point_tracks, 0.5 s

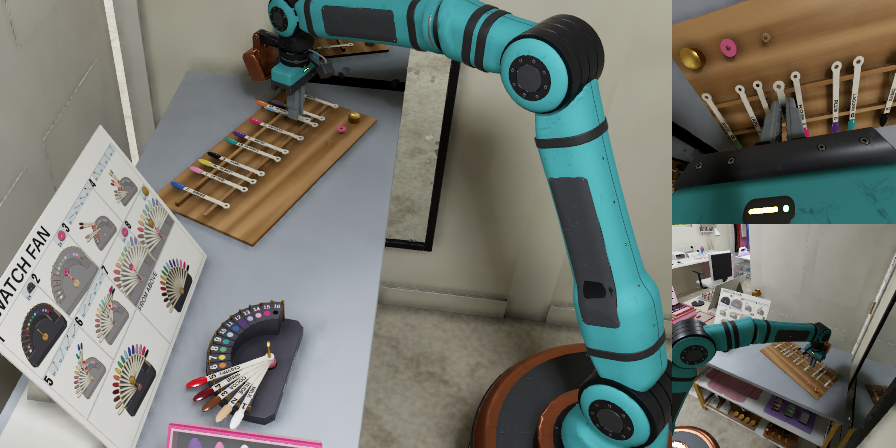R -84 -235 1635, -3 75 66, -50 56 -66, 8. Camera 1729, 3 -75 -66
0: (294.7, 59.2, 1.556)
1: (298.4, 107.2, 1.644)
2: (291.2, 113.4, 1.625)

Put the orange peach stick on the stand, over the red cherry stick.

0: (287.3, 76.8, 1.436)
1: (290.1, 128.3, 1.522)
2: (285.6, 133.6, 1.508)
